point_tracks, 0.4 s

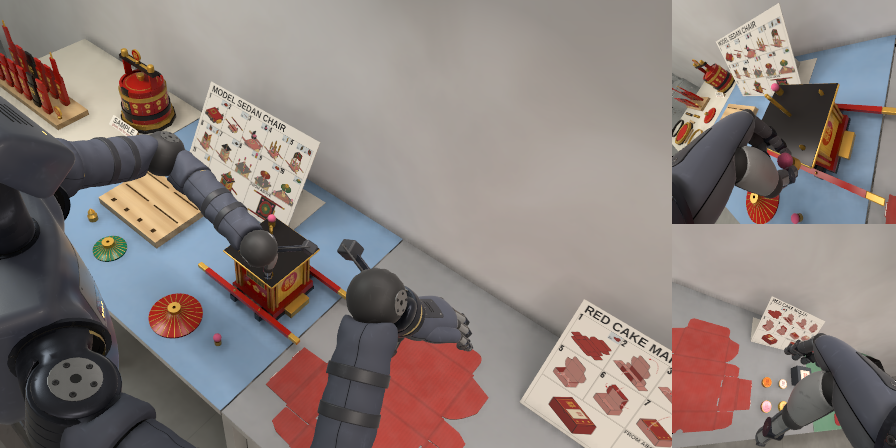R 124 182 941, -6 68 73, 89 -29 34, 96, tips 15 -12 123, 21 106 124, 4 106 125, -13 107 122, -28 104 102. L -157 105 1429, -5 69 73, 11 73 -68, 4, tips 15 -32 124, 17 -58 125, 7 -45 63, -10 -43 56, -22 -42 51. Camera 1353, 6 -68 -73
0: (430.8, 296.0, 0.854)
1: (384.1, 357.6, 0.921)
2: (449.3, 329.9, 0.961)
3: (0.015, -0.012, 0.123)
4: (0.021, 0.106, 0.124)
5: (0.004, 0.106, 0.125)
6: (-0.013, 0.107, 0.122)
7: (-0.028, 0.104, 0.102)
10: (264.9, 233.5, 1.342)
11: (266.7, 272.9, 1.421)
12: (266.3, 264.6, 1.437)
13: (0.015, -0.032, 0.124)
14: (0.017, -0.058, 0.125)
15: (0.007, -0.045, 0.063)
16: (-0.010, -0.043, 0.056)
17: (-0.022, -0.042, 0.051)

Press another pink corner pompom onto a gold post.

0: (430.7, 295.7, 0.854)
1: (384.0, 357.3, 0.921)
2: (449.2, 329.7, 0.961)
10: (290.9, 206.8, 1.394)
11: (290.9, 245.6, 1.475)
12: (290.6, 239.3, 1.488)
13: (0.018, -0.051, 0.117)
14: (0.019, -0.041, 0.118)
15: (0.007, -0.045, 0.062)
16: (-0.010, -0.044, 0.056)
17: (-0.021, -0.042, 0.051)
